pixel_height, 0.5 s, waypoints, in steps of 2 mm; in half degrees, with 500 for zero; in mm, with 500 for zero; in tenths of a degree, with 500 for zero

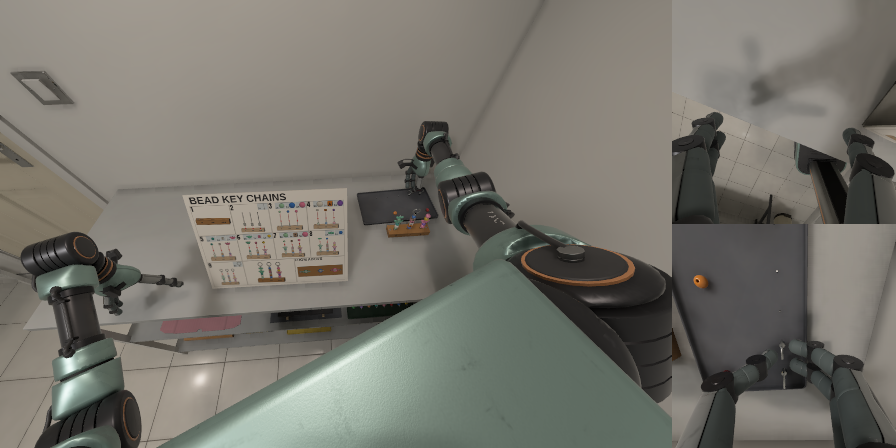R 300 636 635, 0 100 0, -12 0 99, 12, tips 0 -16 146, 12 13 146, -12 14 146. L -512 610 198, 0 100 0, 90 0 44, 126, tips 0 75 145, 12 -74 147, -12 -74 147. Base. Camera 1486, 0 81 58, 100 0 0

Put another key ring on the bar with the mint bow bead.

R410189415500500500501t500500500i500500500m500500500 L147294438500500500500 B500500500
